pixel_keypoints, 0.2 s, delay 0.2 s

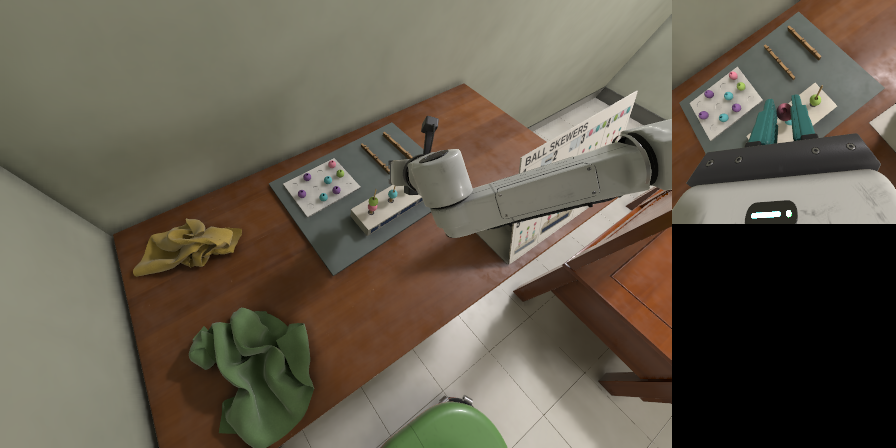R 155 -132 640, -5 -26 96, 100 -7 4, 23. Base. Head -30 60. Camera 667, 0 -50 -87

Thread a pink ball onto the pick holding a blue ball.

R577435543554427535568427535 B500500500
